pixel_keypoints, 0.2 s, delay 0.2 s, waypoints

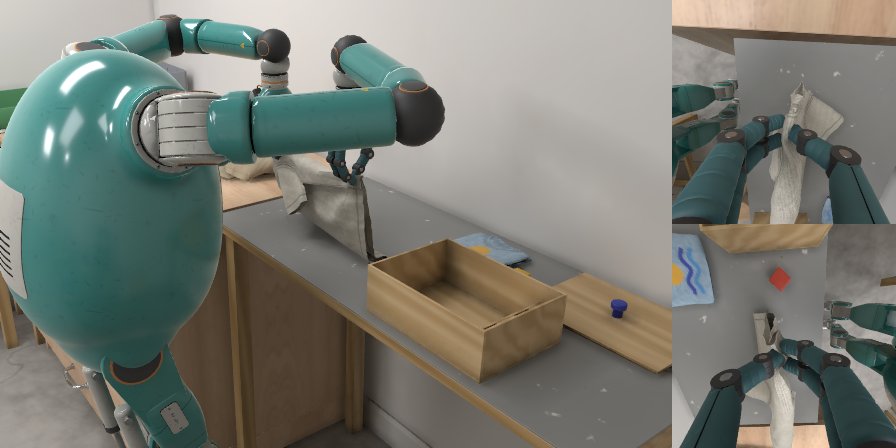R 29 -94 1427, 0 92 40, -81 24 -54, 0, tips 0 -8 145, 12 4 146, -12 4 146. L -134 -165 1648, 0 91 40, 81 -24 54, 0, tips 0 11 145, 12 -6 147, -12 -6 146. Base. Camera 677, 1 -92 -40

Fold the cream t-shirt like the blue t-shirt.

R514336499518424499510427499t500532479i500476486m500476486 L439312500444389500437391500t500468480i500527484m500523486 B500500500
